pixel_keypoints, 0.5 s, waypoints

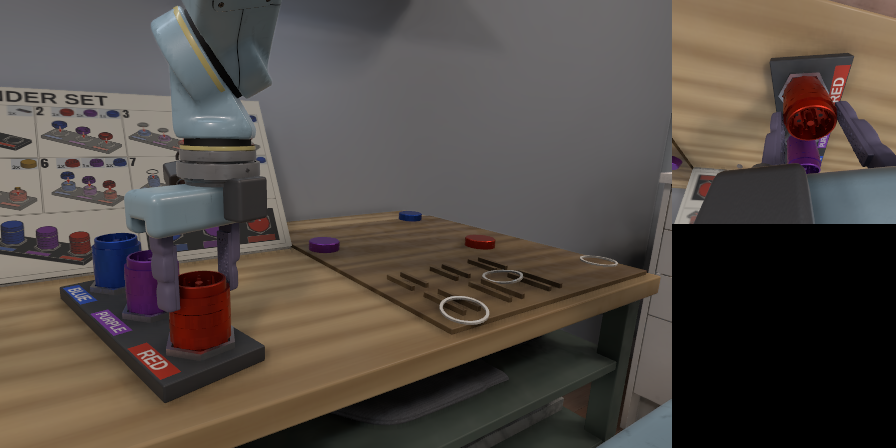R -103 49 400, -2 98 21, -58 16 -80, 51. Base. Camera 206, 2 -98 -21

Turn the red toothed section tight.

R386382487422574462357592518 B500500500
